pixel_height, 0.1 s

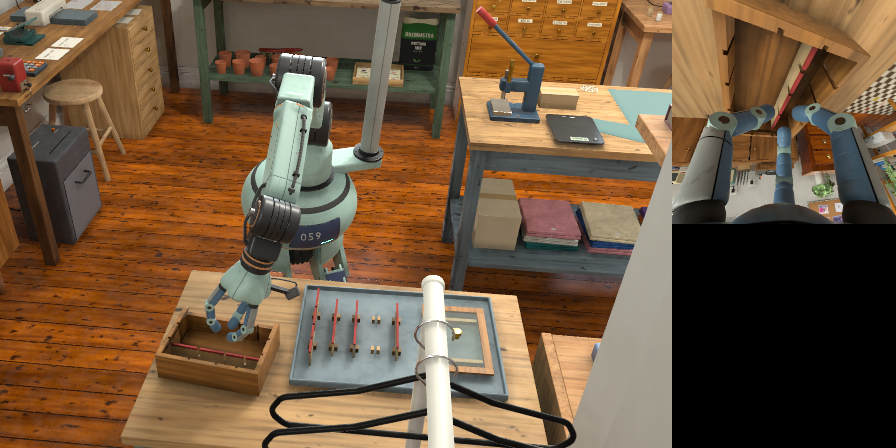R -180 890 944, -37 92 -13, -35 -26 -90, 23, tips 0 -20 146, 16 10 146, -17 10 146. Base. Camera 988, 2 56 83, 100 -3 0

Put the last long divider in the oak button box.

R246319100487526487503t500500500i502501500m499500500 B500500500
